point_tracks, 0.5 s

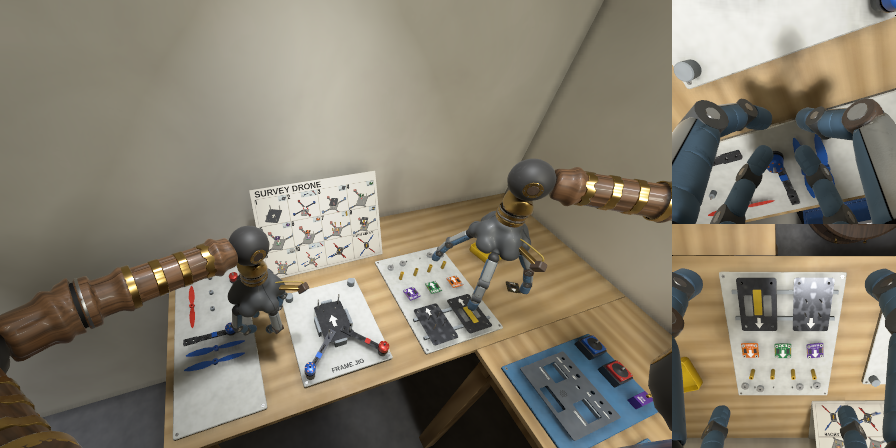R 366 121 819, -6 74 68, -90 -33 28, 195, tips 0 -110 179, 109 0 179, 0 109 179, -109 0 179. L -193 252 842, -6 74 67, 71 50 -49, 41, tips 0 30 179, 30 0 178, 0 -30 179, -30 0 179. Base. Camera 852, 6 -73 -68
0: (497.0, 237.3, 0.738)
1: (523.3, 286.7, 0.788)
2: (436.6, 255.2, 0.850)
3: (0.000, -0.110, 0.179)
4: (0.109, 0.000, 0.179)
5: (0.000, 0.109, 0.179)
6: (-0.109, 0.000, 0.179)
10: (256.5, 291.8, 0.761)
11: (268.5, 326.5, 0.827)
12: (254.5, 311.4, 0.857)
13: (0.000, 0.030, 0.179)
14: (0.030, 0.000, 0.178)
15: (0.000, -0.030, 0.179)
16: (-0.030, 0.000, 0.179)
base: (0.000, 0.000, 0.000)

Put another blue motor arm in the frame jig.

0: (496.9, 237.3, 0.738)
1: (523.2, 286.8, 0.788)
2: (436.5, 255.3, 0.850)
10: (220.1, 291.7, 0.780)
11: (235.6, 324.8, 0.848)
12: (221.1, 311.5, 0.874)
14: (0.031, 0.000, 0.178)
15: (0.000, -0.031, 0.178)
